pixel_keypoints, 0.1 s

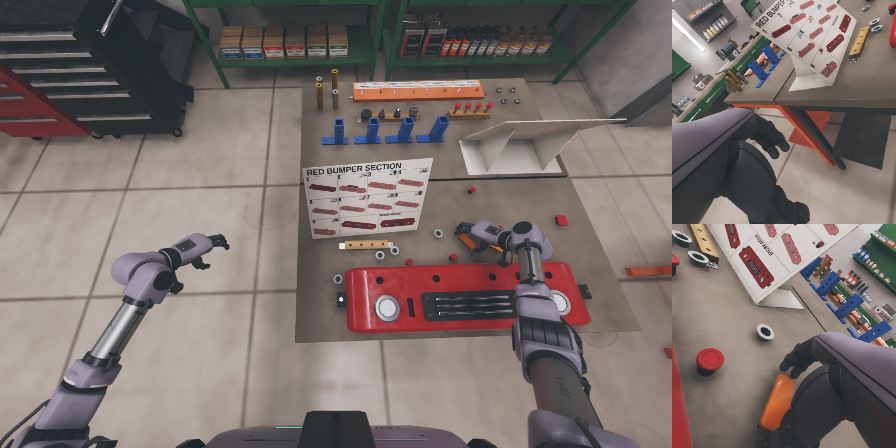R 510 65 889, 0 34 94, -61 -75 27, 80, tips 15 -1 124, 25 94 125, 5 94 125, -11 40 66, -27 38 60. L -391 103 746, 2 34 94, -57 77 -27, 64, tips 15 -8 124, 24 -86 125, 5 -86 126, -11 -40 66, -27 -37 59. Base. Head 0 69. Camera 875, 0 -36 -93

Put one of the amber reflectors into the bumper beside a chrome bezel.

R649509500638536502621511498t500508500i499492500m500493500r500500500l500500500 L358532500369563498390528502t500500500i500500500m500500500r500500500l500500500
